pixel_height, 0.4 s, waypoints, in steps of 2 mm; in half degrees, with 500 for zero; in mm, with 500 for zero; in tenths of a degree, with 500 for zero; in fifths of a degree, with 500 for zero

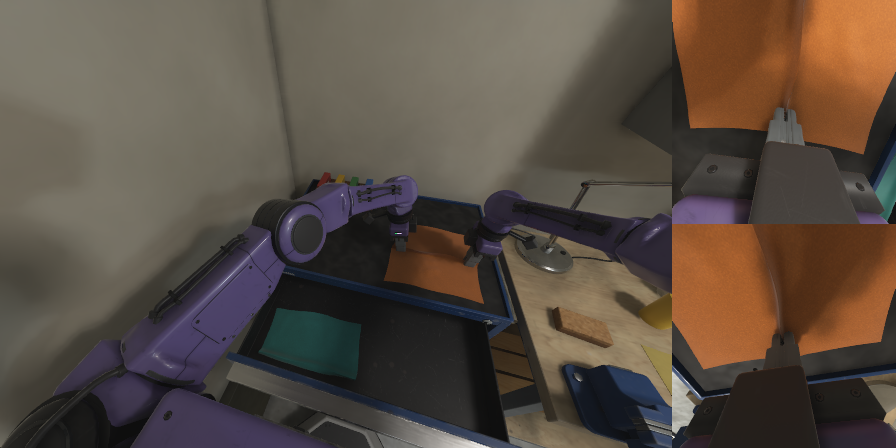R 400 552 396, 0 100 0, 28 0 96, 3. L 205 549 451, 22 97 -6, -27 0 -96, 3. Base. Head 15 45. Camera 1525, 0 71 71, 100 0 0

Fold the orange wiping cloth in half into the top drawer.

R469259488500500501502 L400245490499500500503 B500500500 E499500
